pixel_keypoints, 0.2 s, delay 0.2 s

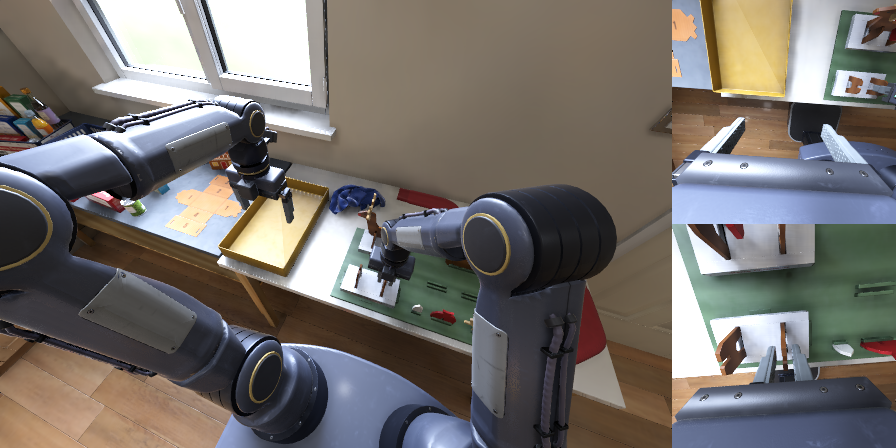R 145 162 721, 1 63 77, 94 26 -22, 22. L -163 -32 585, 0 64 77, 94 27 -22, 110. Base. Camera 746, 0 -64 -77

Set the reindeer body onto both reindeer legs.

R566531442548564450566571451 L418418499455489500407468500 B500500500
